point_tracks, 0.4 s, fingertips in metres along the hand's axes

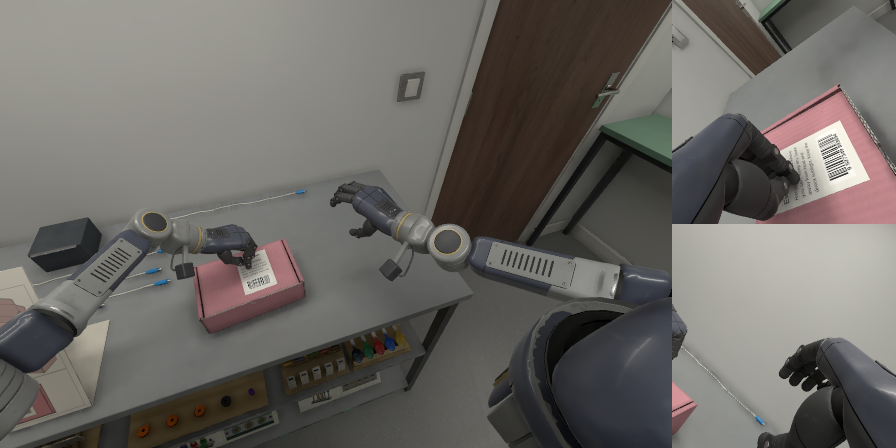R 20 -15 652, -49 16 85, -51 -85 -14, 60, tips 15 9 124, 21 84 125, 4 84 125, -13 85 121, -27 87 109. L -216 97 733, 15 63 76, -83 50 -25, 0, tips 11 -48 119, 21 -46 124, 1 -51 125, -12 -51 121, -28 -53 110. Base. Head -23 45. Camera 1523, 0 -71 -71
0: (378.4, 204.2, 0.550)
1: (353.5, 231.6, 0.658)
2: (334.9, 200.1, 0.647)
3 thumb: (0.015, 0.009, 0.124)
4 index: (0.021, 0.084, 0.125)
5 middle: (0.004, 0.084, 0.125)
6 ring: (-0.013, 0.085, 0.121)
7 little: (-0.027, 0.087, 0.109)
10: (225.1, 232.9, 0.642)
11: (242.5, 264.9, 0.731)
12: (249.9, 260.6, 0.736)
13 thumb: (0.011, -0.048, 0.119)
14 index: (0.021, -0.046, 0.124)
15 middle: (0.001, -0.051, 0.125)
16 ring: (-0.012, -0.051, 0.121)
17 little: (-0.028, -0.053, 0.110)
base: (0.000, 0.000, 0.000)
head: (-0.395, 0.786)

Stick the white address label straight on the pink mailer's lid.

0: (378.1, 204.2, 0.551)
1: (353.2, 231.5, 0.659)
2: (334.7, 200.0, 0.648)
4 index: (0.021, 0.085, 0.125)
5 middle: (0.004, 0.085, 0.125)
7 little: (-0.027, 0.086, 0.109)
10: (210.3, 223.3, 0.615)
11: (230.1, 257.8, 0.703)
12: (237.9, 253.4, 0.708)
13 thumb: (0.010, -0.041, 0.120)
14 index: (0.024, -0.051, 0.126)
15 middle: (0.003, -0.050, 0.125)
17 little: (-0.027, -0.053, 0.110)
head: (-0.392, 0.786)
